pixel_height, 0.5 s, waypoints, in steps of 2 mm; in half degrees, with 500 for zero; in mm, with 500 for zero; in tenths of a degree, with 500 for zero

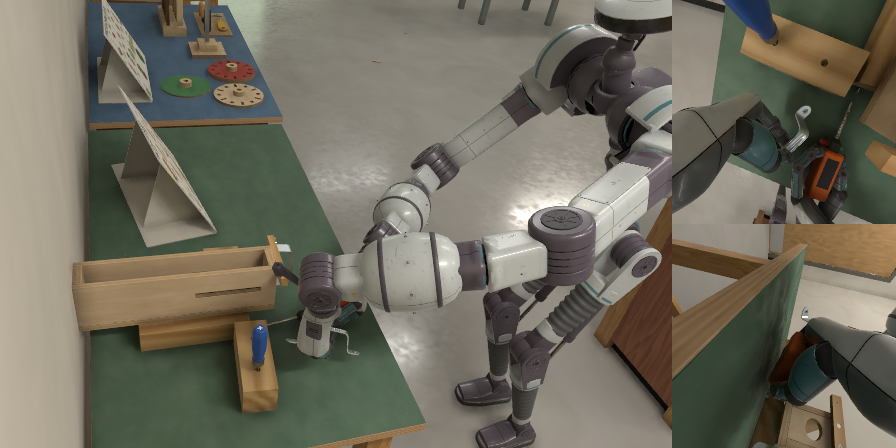R 87 1054 1055, -89 38 -26, 27 -2 -96, 36, tips 26 30 154, 30 87 155, 6 85 154. L 106 1004 955, 33 61 72, 14 -79 60, 1, tips 22 -47 153, 29 -69 155, 6 -69 154. Base. Camera 1888, 8 60 80, 99 -13 0

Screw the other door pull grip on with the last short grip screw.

R314315414500507502485t500528492i499482495m500493498 L325328442501500500499t503477491i499515494m500507497 B500500500
